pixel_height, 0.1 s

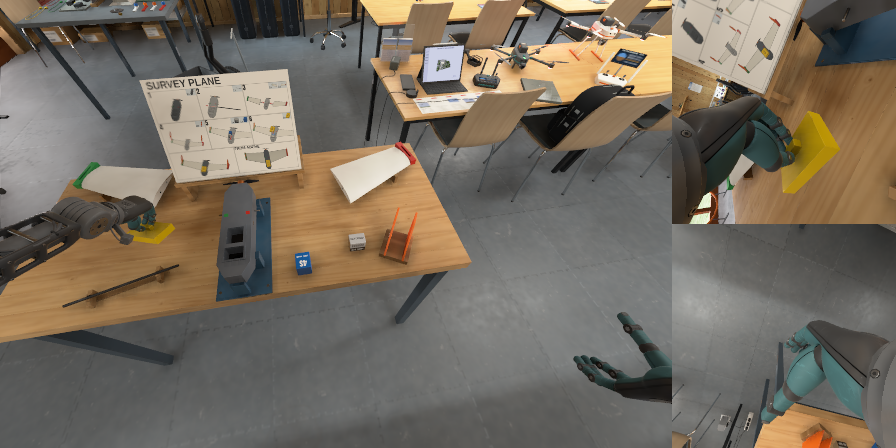R 527 530 94, 11 50 86, -7 86 -50, 96, tips 15 -12 123, 21 106 124, 4 106 125, -13 107 122. L -572 622 437, -36 93 10, -27 0 -96, 7, tips 15 -31 124, 24 -55 126, 6 -52 126, -10 -43 56. Base. Head 8 55. Camera 720, 0 82 57, 100 0 0

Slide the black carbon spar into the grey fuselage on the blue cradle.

R608341189t500500500i500500500r500500500 L143223117500521500493t502480493i497512495m499511494r500500500 B500500500
